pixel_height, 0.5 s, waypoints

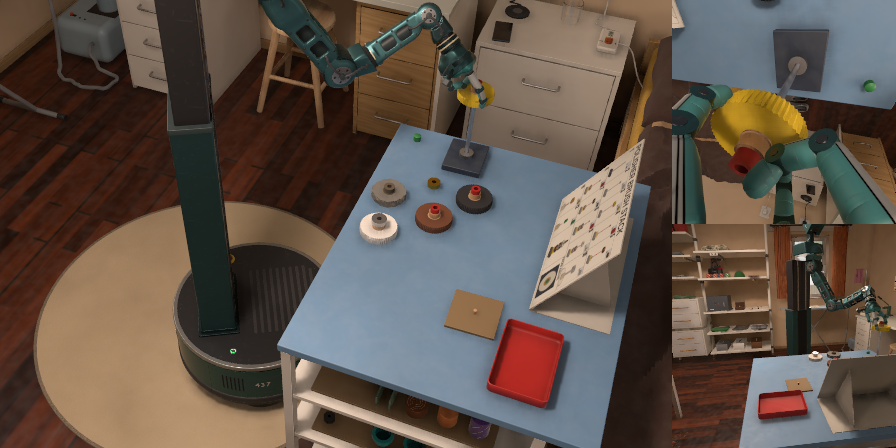R 360 1308 1812, 30 95 5, -61 15 78, 80, tips 0 -61 155, -19 -11 99, -53 31 154. Base. Camera 1545, 1 70 71, 100 -1 0

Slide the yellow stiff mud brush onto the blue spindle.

R458130112500500499486t500510500i500500501m513493500 B500500500
